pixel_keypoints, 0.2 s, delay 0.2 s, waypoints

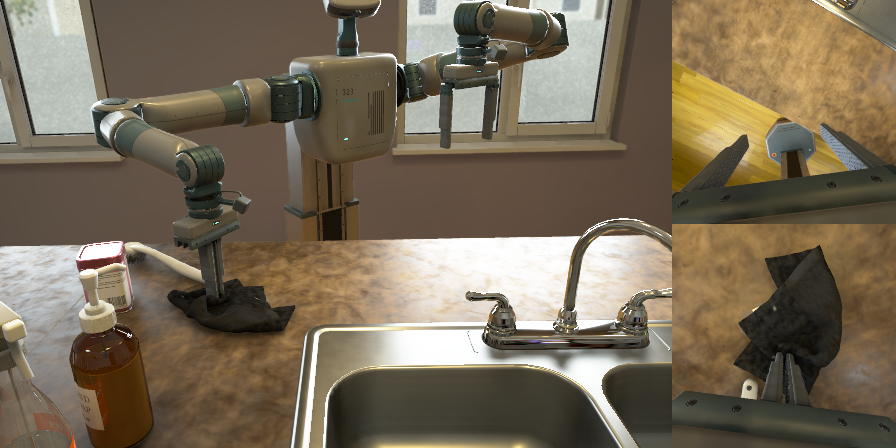R -243 135 1062, 2 93 36, -52 31 -79, 5. L 304 -199 1227, 3 93 37, -82 23 -52, 128. Camera 1541, -3 -93 -37

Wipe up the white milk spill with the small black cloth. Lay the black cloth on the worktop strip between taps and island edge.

R410520498418598497412604502 L633292500607378500651364500
